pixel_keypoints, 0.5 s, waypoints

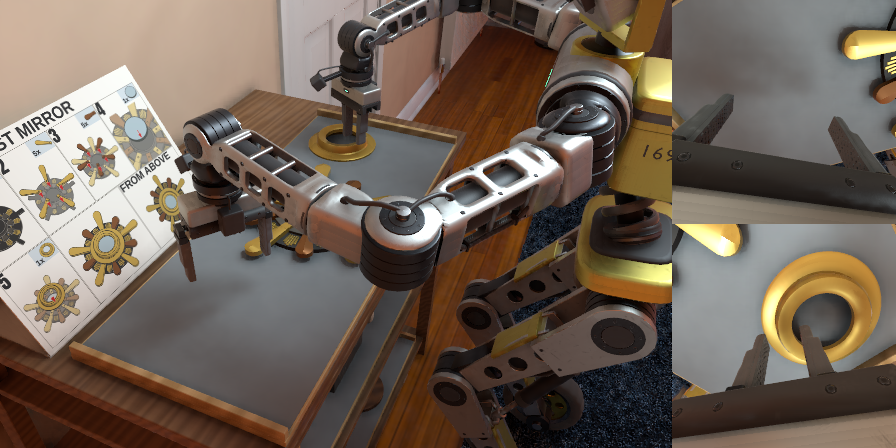R 39 -194 1282, -1 80 60, -58 -49 65, 36. L -162 52 895, -1 80 60, 86 -30 41, 110. Base. Camera 1457, 1 -80 -60

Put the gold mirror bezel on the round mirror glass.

R519291504525376504509360504 L384452500432530500352571500 B500500500
